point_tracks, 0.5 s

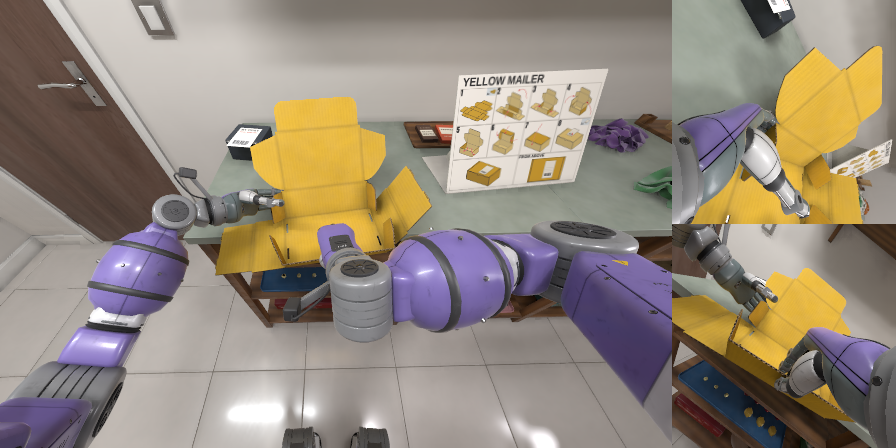R -13 70 467, -5 42 91, -17 -90 40, 0, tips 15 39 124, 21 53 125, 4 53 125, -13 52 122. L -124 -63 541, 100 -2 8, 8 27 -96, 96, tips 15 18 120, 21 -112 121, 4 -113 122, -13 -113 118. Base. Head 0 50. Camera 1316, 0 -64 -77
0: (330.4, 235.7, 0.358)
1: (329.5, 261.3, 0.463)
2: (328.0, 252.1, 0.471)
3: (0.015, 0.039, 0.124)
4: (0.021, 0.053, 0.125)
5: (0.004, 0.053, 0.125)
6: (-0.013, 0.052, 0.122)
10: (232.4, 197.7, 0.532)
11: (280.0, 201.3, 0.485)
12: (286.7, 193.4, 0.597)
13: (0.015, 0.018, 0.120)
14: (0.021, -0.112, 0.121)
15: (0.004, -0.113, 0.122)
16: (-0.013, -0.113, 0.118)
base: (0.000, 0.000, 0.000)
head: (0.000, 0.874)

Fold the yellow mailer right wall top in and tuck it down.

0: (328.6, 232.2, 0.363)
1: (328.5, 258.2, 0.468)
2: (327.2, 249.1, 0.476)
3: (0.018, 0.065, 0.112)
4: (0.020, 0.040, 0.119)
5: (0.005, 0.048, 0.122)
6: (-0.012, 0.048, 0.120)
10: (235.3, 194.0, 0.540)
11: (282.3, 196.1, 0.493)
12: (288.6, 191.3, 0.605)
13: (0.015, 0.019, 0.120)
16: (-0.012, -0.113, 0.119)
